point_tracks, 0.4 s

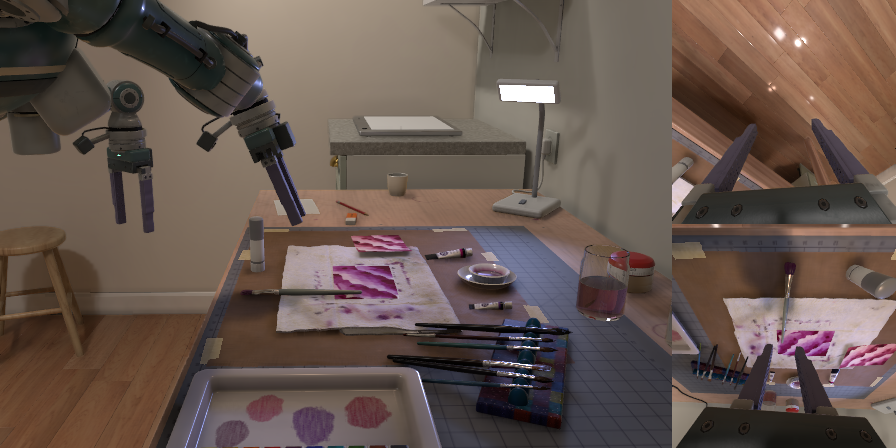R -61 -16 956, 37 90 23, 6 -27 96, 32. L -377 -5 1161, 0 96 27, -77 -18 61, 80. Camera 1135, 0 -96 -27
0: (264.0, 139.8, 0.928)
1: (293.2, 216.8, 0.930)
2: (297.3, 208.1, 0.981)
10: (127.6, 156.7, 1.128)
11: (118.4, 215.9, 1.192)
12: (149.0, 225.2, 1.130)

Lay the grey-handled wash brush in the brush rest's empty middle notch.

0: (264.6, 164.0, 0.937)
1: (293.4, 240.1, 0.940)
2: (297.5, 230.3, 0.990)
10: (129.4, 176.4, 1.138)
11: (120.3, 234.1, 1.201)
12: (150.7, 244.2, 1.140)
